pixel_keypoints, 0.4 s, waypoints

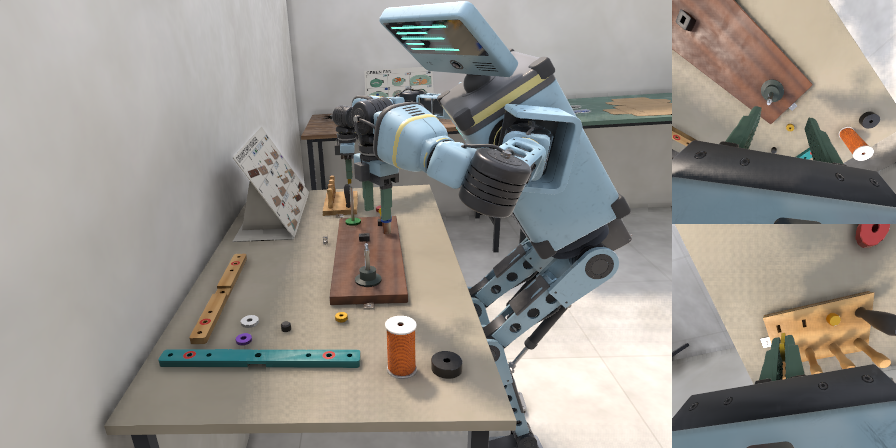R 48 -176 1784, 7 92 38, -5 39 -92, 6. L 93 -32 1116, 7 92 38, 46 31 -84, 62. Base. Camera 617, -7 -92 -38

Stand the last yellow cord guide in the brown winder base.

R511349423513402422513404427 L538399500
